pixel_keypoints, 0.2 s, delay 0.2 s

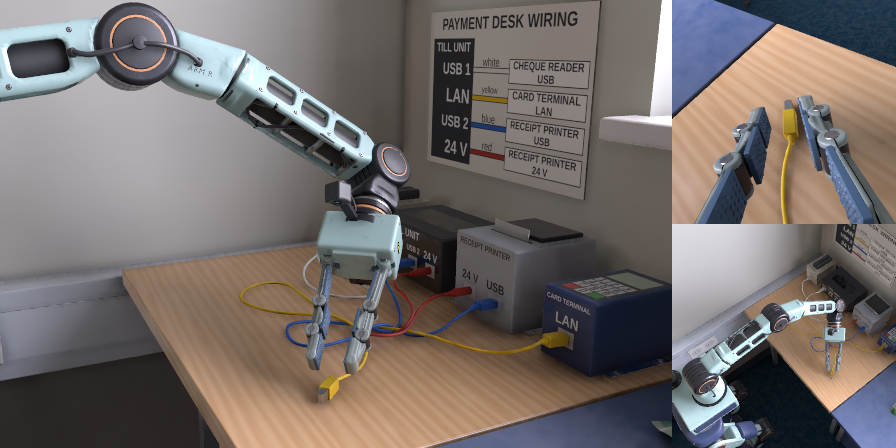R -1 139 795, -21 74 -64, -97 -6 24, 30. Camera 372, 0 -97 -24

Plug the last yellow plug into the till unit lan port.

R518587507520718508477710507
